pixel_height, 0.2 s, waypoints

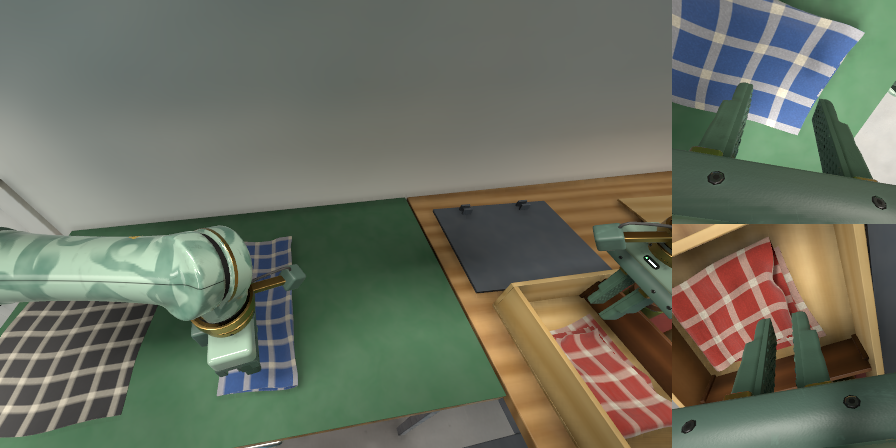R 400 365 187, 0 100 -1, -2 1 100, 14. L -129 421 146, -1 100 1, 28 1 -96, 48. Base. Head -10 46. Camera 493, 0 72 70, 100 0 0

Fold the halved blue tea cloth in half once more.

R634310126500486500500 L248361066500512500500 B500501500 E501500
